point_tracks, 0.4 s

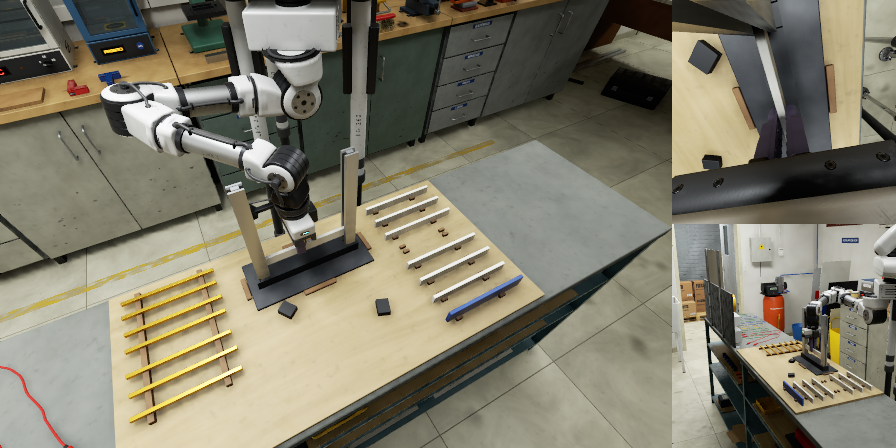R -82 50 751, 2 66 75, -44 -67 60, 7. Base. Camera 695, -2 -66 -75
0: (292.3, 208.6, 0.660)
1: (300.9, 249.4, 0.743)
2: (296.4, 240.9, 0.759)
base: (0.000, 0.000, 0.000)

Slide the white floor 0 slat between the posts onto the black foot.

0: (294.2, 219.8, 0.685)
1: (303.3, 260.1, 0.764)
2: (296.9, 247.7, 0.788)
